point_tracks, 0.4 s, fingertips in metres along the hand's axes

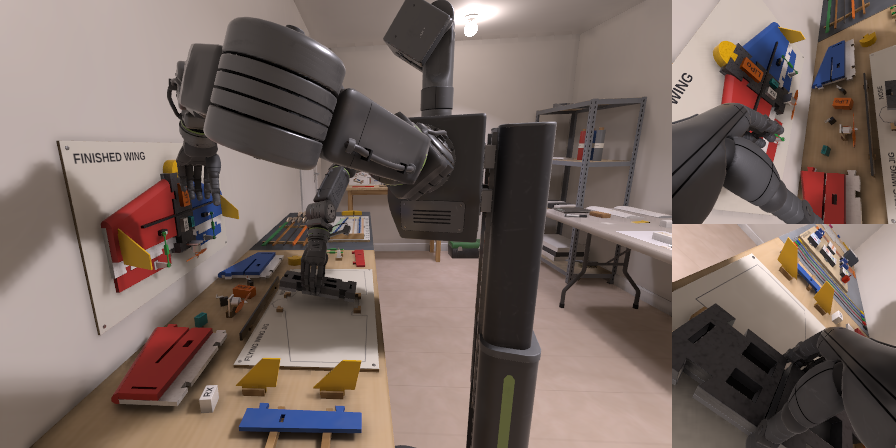R -45 161 898, -1 97 23, -14 22 -97, 74, tips 13 -6 105, 18 82 106, 3 79 106, -10 79 102, -23 78 91. L -237 -50 616, 3 97 23, 54 18 -82, 81, tips 13 10 103, 18 -89 104, 3 -90 105, -11 -90 102, -24 -88 86. Base. Camera 426, -3 -97 -23
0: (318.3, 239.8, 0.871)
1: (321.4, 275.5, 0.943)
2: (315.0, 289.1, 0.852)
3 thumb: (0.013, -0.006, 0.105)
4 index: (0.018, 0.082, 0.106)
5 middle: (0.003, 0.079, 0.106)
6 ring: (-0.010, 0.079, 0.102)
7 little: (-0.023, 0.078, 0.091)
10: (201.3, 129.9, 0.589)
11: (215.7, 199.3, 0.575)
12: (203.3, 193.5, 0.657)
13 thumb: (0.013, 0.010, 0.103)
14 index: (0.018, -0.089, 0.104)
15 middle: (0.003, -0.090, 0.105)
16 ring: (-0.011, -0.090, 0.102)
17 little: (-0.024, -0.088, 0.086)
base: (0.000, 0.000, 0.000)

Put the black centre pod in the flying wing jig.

0: (319.6, 246.1, 0.864)
1: (321.3, 282.6, 0.929)
2: (318.0, 294.8, 0.852)
3 thumb: (0.013, -0.001, 0.106)
4 index: (0.018, 0.082, 0.107)
5 middle: (0.004, 0.077, 0.106)
10: (201.3, 129.9, 0.589)
11: (215.6, 199.3, 0.575)
12: (203.3, 193.5, 0.658)
